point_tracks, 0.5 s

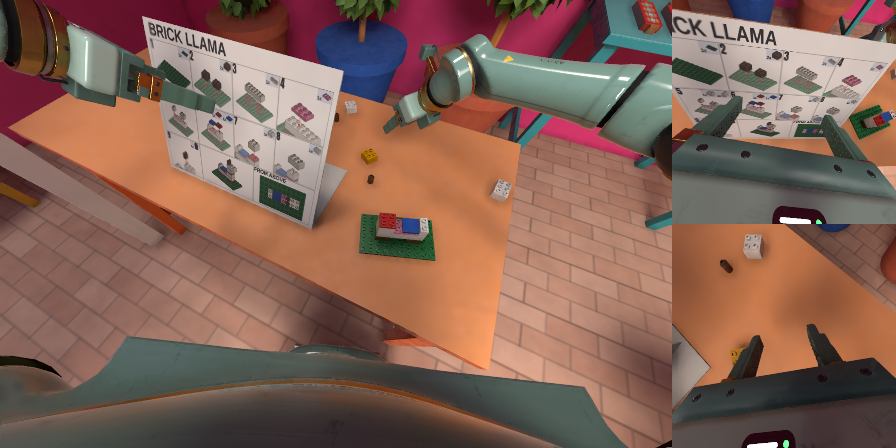R 162 -257 573, -26 -1 97, 88 -43 23, 62. L -236 -203 337, 41 -17 90, 81 52 -27, 110. Base. Camera 452, 0 -47 -88
0: (429.5, 97.8, 0.457)
1: (385.1, 127.8, 0.564)
2: (411.1, 117.5, 0.582)
10: (56.4, 44.5, 0.229)
11: (206.4, 104.2, 0.319)
12: (152.6, 73.7, 0.355)
base: (0.000, 0.000, 0.000)

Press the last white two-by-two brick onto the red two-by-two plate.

0: (429.2, 98.2, 0.457)
1: (384.9, 128.2, 0.564)
2: (410.9, 117.7, 0.583)
10: (56.7, 44.4, 0.229)
11: (206.6, 104.2, 0.319)
12: (152.8, 73.7, 0.354)
base: (0.010, 0.028, 0.000)
